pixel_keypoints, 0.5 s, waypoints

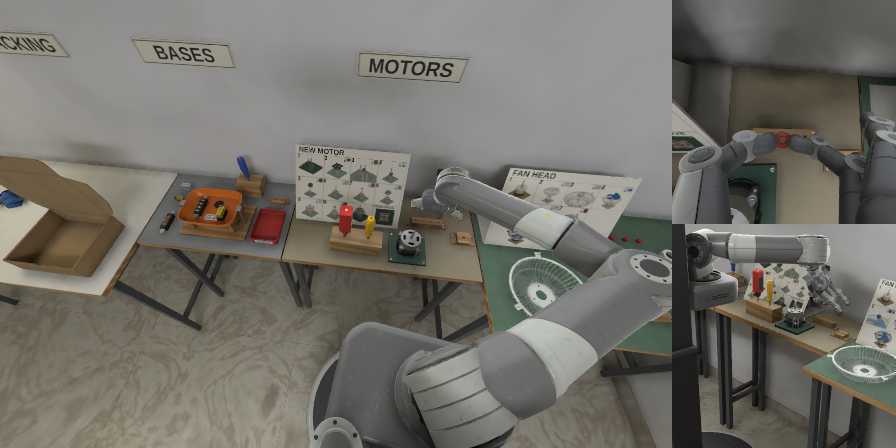R 363 -61 998, 14 15 98, 99 8 -15, 13, tips 0 -21 158, 30 105 171, 0 16 160, -30 106 171. Base. Camera 905, 0 -56 -83

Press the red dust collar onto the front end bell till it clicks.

R590484405581494416587495417t500504499i500491505m500494497r500490505 B500500500
